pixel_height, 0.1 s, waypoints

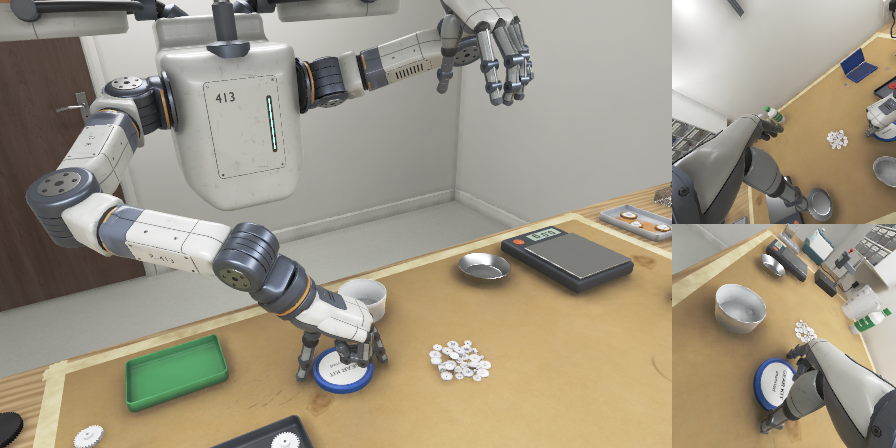R -17 431 469, 0 100 0, 97 1 23, 69, tips 15 -10 124, 15 103 124, 6 44 74, -10 40 66, -21 39 60. L 173 100 616, 0 100 0, -41 0 91, 96, tips 15 12 123, 21 -106 124, 4 -106 125, -13 -107 122, -28 -104 102. Camera 444, -3 42 91, 100 6 0

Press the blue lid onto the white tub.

R342363012500499500499t500500500i500500500m500500499r500500500l500500500
